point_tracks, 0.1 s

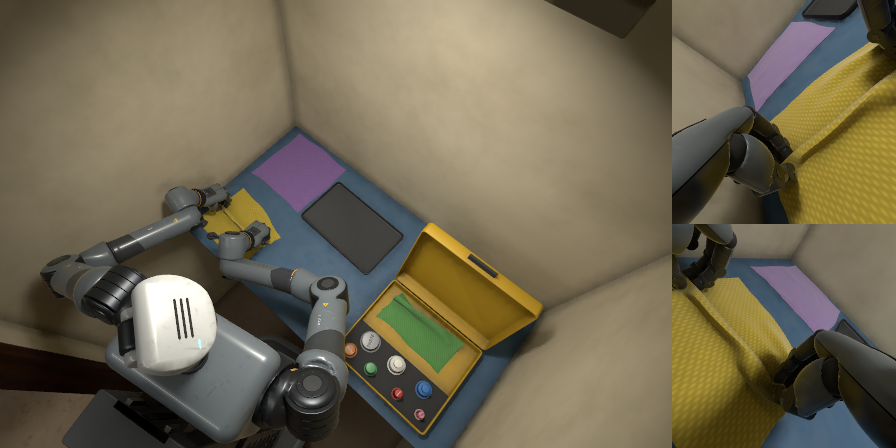R -267 59 1346, -3 45 89, 49 -77 41, 2, tips 18 40 122, 25 59 124, 6 59 123, -13 41 58. L -407 -63 1402, -11 34 93, -69 65 -32, 2, tips 18 -40 122, 25 -60 124, 6 -57 123, -13 -41 58. Camera 1261, 0 -42 -91
0: (251.2, 224.4, 1.239)
1: (255.0, 242.7, 1.342)
2: (258.7, 237.6, 1.351)
3: (0.018, 0.040, 0.122)
4: (0.025, 0.059, 0.124)
5: (0.006, 0.059, 0.123)
6: (-0.013, 0.041, 0.058)
10: (214.4, 191.4, 1.290)
11: (218.0, 207.4, 1.398)
12: (222.8, 203.4, 1.405)
13: (0.018, -0.040, 0.122)
14: (0.025, -0.060, 0.124)
15: (0.006, -0.057, 0.123)
16: (-0.013, -0.041, 0.058)

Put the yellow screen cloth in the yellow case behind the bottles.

0: (251.2, 224.7, 1.241)
1: (254.6, 243.5, 1.342)
2: (259.0, 237.5, 1.353)
3: (0.017, 0.037, 0.123)
6: (-0.013, 0.041, 0.060)
10: (214.3, 191.9, 1.292)
11: (217.4, 208.3, 1.399)
12: (223.1, 203.6, 1.408)
13: (0.017, -0.035, 0.123)
14: (0.025, -0.061, 0.124)
15: (0.006, -0.060, 0.125)
16: (-0.013, -0.041, 0.061)
